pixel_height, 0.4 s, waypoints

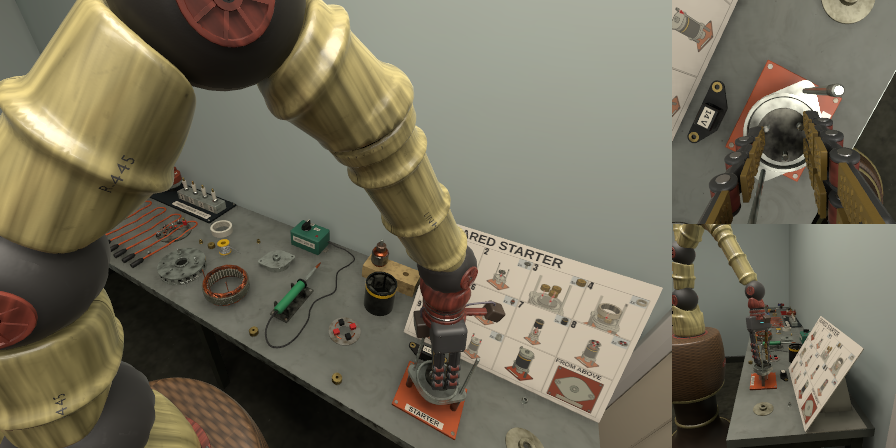R 218 596 337, 18 98 -2, -1 -2 -100, 35. Base. Camera 710, 1 60 80, 100 -2 0

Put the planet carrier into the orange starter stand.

R438371105500500500489 B500500500
